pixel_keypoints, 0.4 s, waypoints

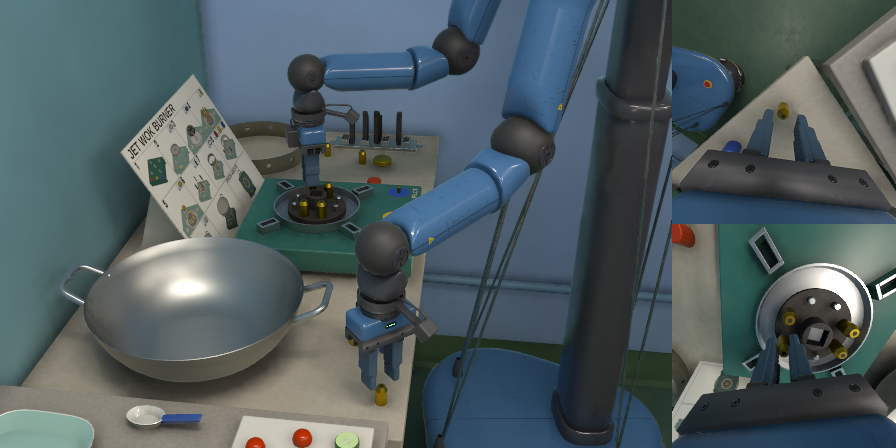R -52 -96 1697, 2 87 49, 23 47 -85, 18. L 67 228 1246, 2 87 49, -86 26 -44, 31. Base. Camera 866, -2 -87 -49

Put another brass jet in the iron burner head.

R472355503473433498475438507 L544625500 B500500500
